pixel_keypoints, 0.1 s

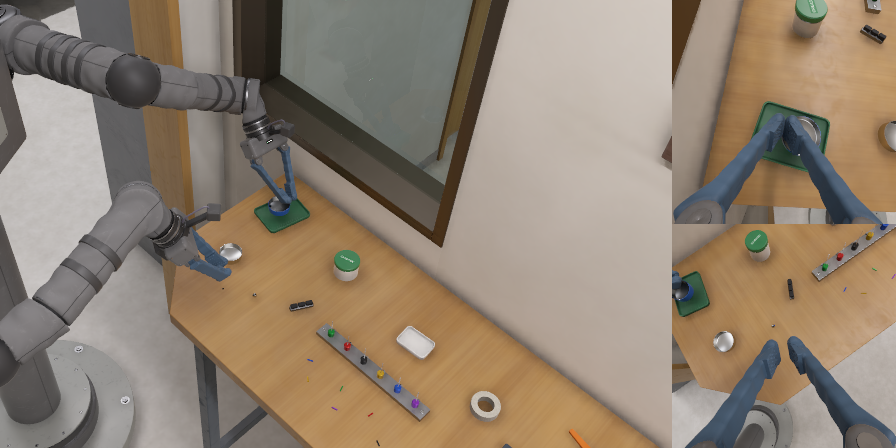R -225 86 1561, 44 45 77, 33 72 -61, 11. L -110 -62 1855, 37 88 29, -72 47 -51, 0. Camera 1386, 8 -67 -74

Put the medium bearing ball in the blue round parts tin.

R348524500 L430389500448462501455456501
